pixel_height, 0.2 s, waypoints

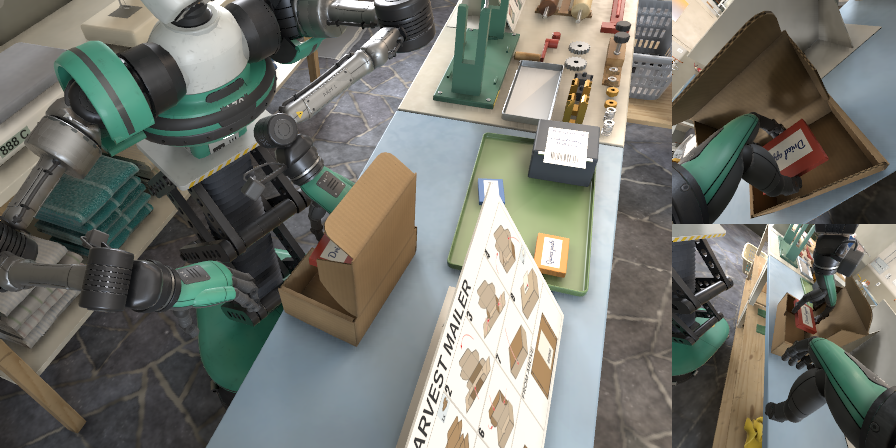R -239 660 454, -1 100 0, 75 0 67, 70, tips 15 4 124, 21 90 125, 4 89 125, -13 90 122, -28 92 108. L -53 681 599, -1 100 0, -89 -1 46, 70, tips 15 -8 125, 23 -95 127, 6 -92 125, -10 -42 56, -22 -42 51. Base. Camera 784, -6 73 69, 100 9 0

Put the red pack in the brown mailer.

R216312123500500499501t500500500i500501500m500500500r500500500l500500500 L341246092500500499486t500485499i500502500m500513499r500501501l500500500 B500500499
